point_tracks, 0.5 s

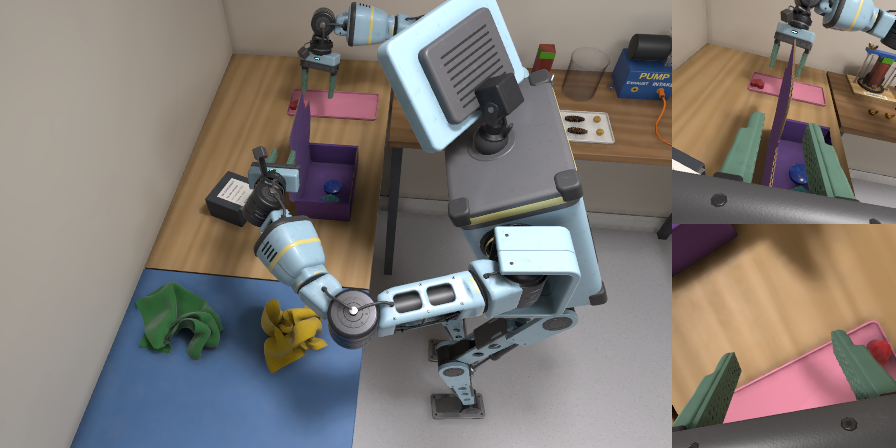R -57 -414 1686, -10 84 54, -92 -29 28, 78. L -127 -164 1302, 13 -60 79, 99 8 -10, 34. Base. Camera 1207, -3 -61 -79
0: (319.9, 51.3, 1.621)
1: (331.1, 93.6, 1.672)
2: (302.5, 86.7, 1.700)
10: (271.5, 181.8, 1.207)
11: (293.5, 155.5, 1.299)
12: (271.4, 154.0, 1.304)
base: (0.000, 0.000, 0.000)

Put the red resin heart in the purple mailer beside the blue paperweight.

0: (305.0, 51.7, 1.689)
1: (310.4, 93.4, 1.742)
2: (289.3, 80.7, 1.785)
10: (271.5, 181.9, 1.207)
11: (293.4, 155.6, 1.299)
12: (271.3, 154.1, 1.304)
